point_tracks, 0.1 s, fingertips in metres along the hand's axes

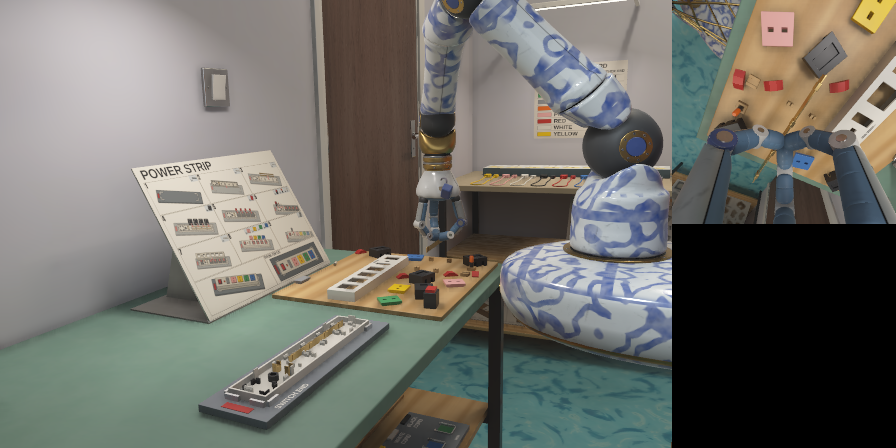R 215 34 1249, 4 98 18, -88 -5 48, 0, tips 0 -8 133, 5 5 133, -6 5 132. Base. Camera 348, -4 -98 -19
0: (436.7, 182.3, 1.227)
1: (441.9, 239.3, 1.244)
2: (432.7, 238.7, 1.254)
3 thumb: (0.000, -0.008, 0.133)
4 index: (0.005, 0.005, 0.133)
5 middle: (-0.006, 0.005, 0.132)
base: (0.000, 0.000, 0.000)

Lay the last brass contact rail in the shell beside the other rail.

0: (427.5, 185.0, 1.183)
1: (433.0, 244.2, 1.200)
2: (423.6, 243.5, 1.209)
3 thumb: (0.000, -0.001, 0.128)
4 index: (-0.003, -0.002, 0.125)
5 middle: (0.002, -0.001, 0.125)
